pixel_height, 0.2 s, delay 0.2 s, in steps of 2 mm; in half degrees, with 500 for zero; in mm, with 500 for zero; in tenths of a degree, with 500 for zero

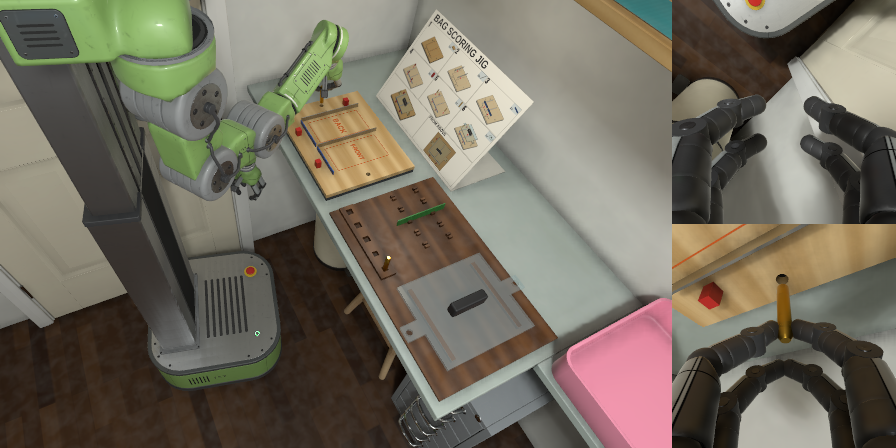R 31 838 1098, -2 86 52, -100 0 -4, 5, tips 18 -9 146, 18 12 147, -18 5 145, -18 -5 145. L -199 1217 991, -4 99 13, -93 -9 36, 29, tips 18 23 147, 18 -22 147, -18 -22 147, -18 23 147. Base. Camera 1817, 7 81 58, 100 -8 0

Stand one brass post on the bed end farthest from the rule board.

R322082488500500500495t500511495i500482492m500487494r500512494 L247189300500500500500t500500500i500500500m500500500r500500500
